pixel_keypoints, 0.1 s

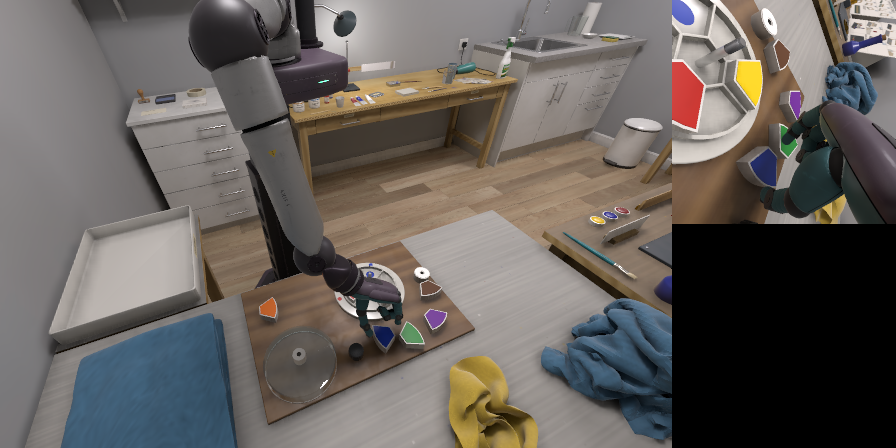R 102 217 644, 20 94 27, 92 -27 27, 35, tips 15 12 124, 15 81 125, 6 43 74, -10 40 66, -21 39 59. Base. Camera 638, -3 -77 -64

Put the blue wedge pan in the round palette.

R537574502534657500558642503t500500500i500500500m500500500r500500499l499500500 B500500500
